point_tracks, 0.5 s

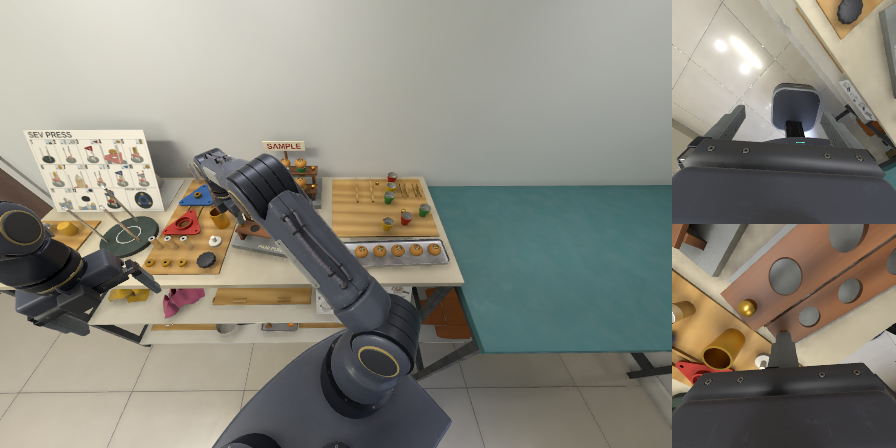R -320 -12 783, 1 64 76, 74 51 -44, 0. L -407 155 441, 0 64 77, 75 -50 42, 110. Base. Head -41 50. Camera 687, 0 -64 -77
0: (226.1, 192.8, 0.691)
1: (237.5, 218.0, 0.787)
2: (240.9, 221.0, 0.779)
10: (62.1, 275.4, 0.349)
11: (156.2, 284.2, 0.469)
12: (76.9, 329.4, 0.414)
base: (0.000, 0.000, 0.000)
head: (-0.716, 0.874)

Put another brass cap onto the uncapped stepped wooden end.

0: (246.6, 176.7, 0.650)
1: (254.2, 204.2, 0.750)
2: (261.2, 209.3, 0.735)
10: (61.7, 275.0, 0.348)
11: (156.0, 284.0, 0.468)
12: (76.6, 329.2, 0.413)
